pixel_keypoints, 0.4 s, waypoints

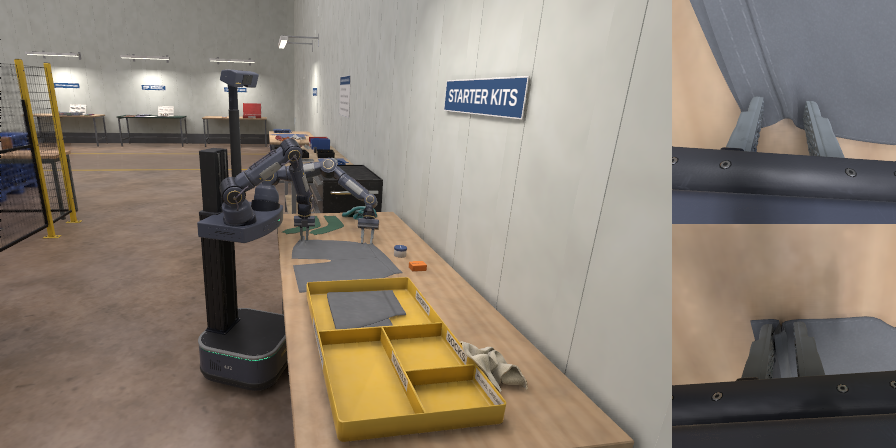R -172 77 2266, -3 95 30, 99 -1 11, 18. L 164 94 2228, -11 97 -21, -98 -8 17, 37. Base. Camera 1594, 2 -95 -30

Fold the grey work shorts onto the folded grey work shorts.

R469488501467520501471520500 L531492501524524500532525501 B500500500
